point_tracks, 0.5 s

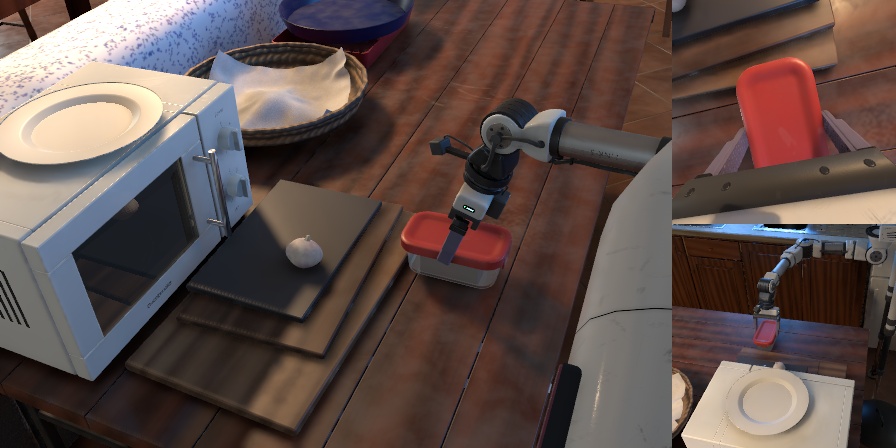R 193 20 1126, -22 69 69, 42 -57 71, 97. Camera 1561, -6 -79 -61
0: (482.0, 180.5, 1.043)
1: (443.6, 257.3, 1.084)
2: (465.5, 215.2, 1.167)

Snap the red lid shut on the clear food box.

0: (481.8, 189.8, 1.052)
1: (444.4, 263.6, 1.096)
2: (464.4, 224.9, 1.172)
